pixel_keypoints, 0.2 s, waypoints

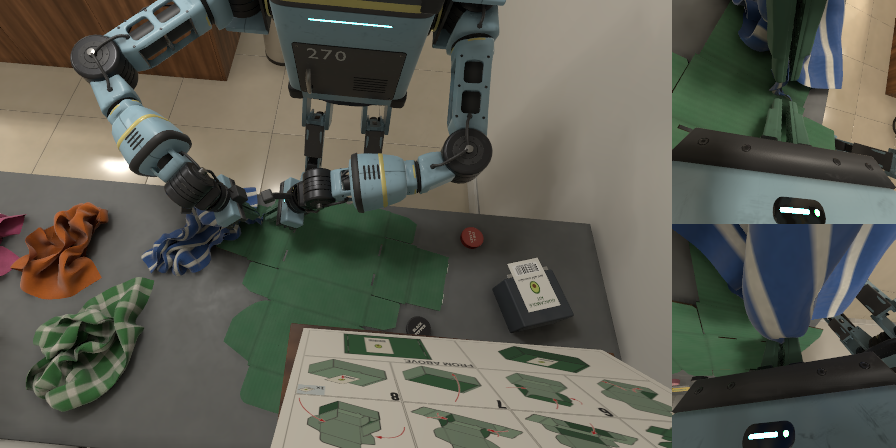R -207 -27 950, 41 24 88, -36 -85 40, 4. L -165 -23 982, -62 26 74, 4 -93 36, 8. Base. Camera 896, 3 -44 -90

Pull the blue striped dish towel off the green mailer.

R380456485414483488412473485 L463471515440483517439502515 B500500500
